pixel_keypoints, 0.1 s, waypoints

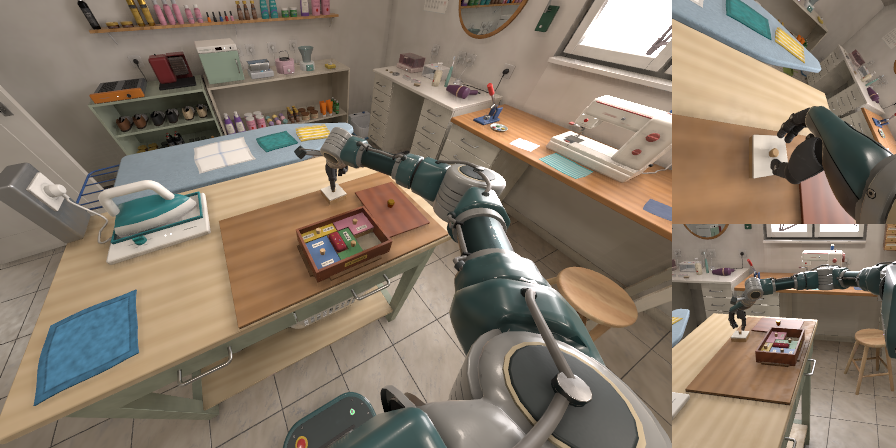R -11 -147 792, 0 67 75, -2 -75 67, 34, tips 15 22 124, 24 71 125, 6 71 125, -10 40 66, -22 39 60. Base. Head -26 48. Camera 570, 0 -66 -75

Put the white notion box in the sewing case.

R496398516497449519497437509t500504500i500496500m500495500r500500500l500501500 B500500500 E503501
